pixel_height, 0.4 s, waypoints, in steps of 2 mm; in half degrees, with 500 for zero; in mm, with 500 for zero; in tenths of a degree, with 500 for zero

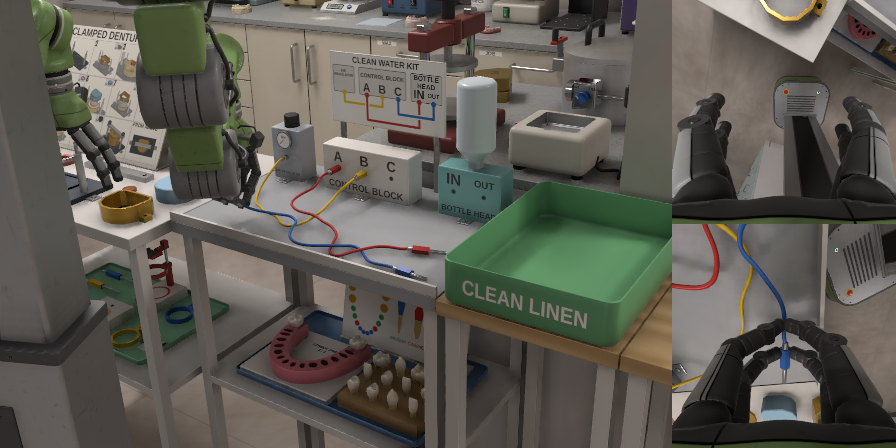R -211 558 1383, 3 100 -3, -67 0 -75, 0, tips 18 -5 147, 18 7 147, -18 12 145, -18 -10 145. L -474 472 1302, 0 100 0, 97 0 -22, 126, tips 18 74 147, 18 -74 147, -18 -74 147, -18 74 147. Base. Camera 1459, -2 41 91, 100 5 0

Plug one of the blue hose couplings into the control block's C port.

R274178468498556498501t500546457i500444435m500446445r500553445 L071176493500500500500 B500500500
